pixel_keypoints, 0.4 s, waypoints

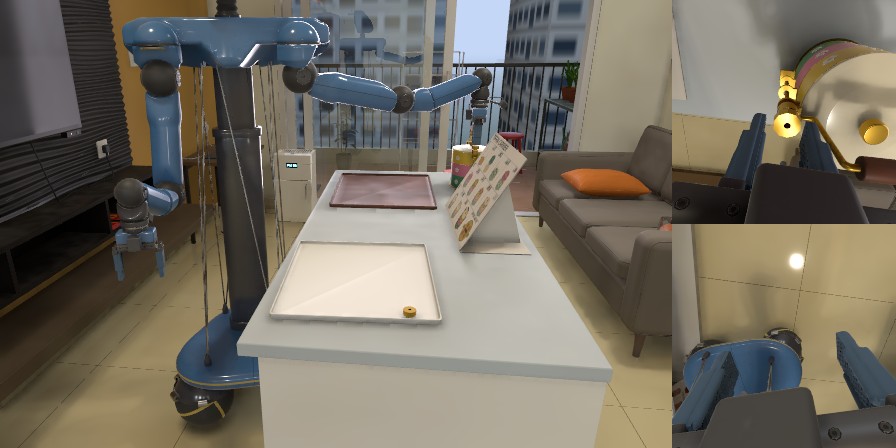R -525 133 1350, 2 96 29, -98 7 -17, 94. L 525 -313 1871, 1 94 33, 18 -33 93, 34. Base. Camera 1361, -1 -94 -34

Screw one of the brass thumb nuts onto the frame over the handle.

R300509500 L640332504637377504639381504 B500500500
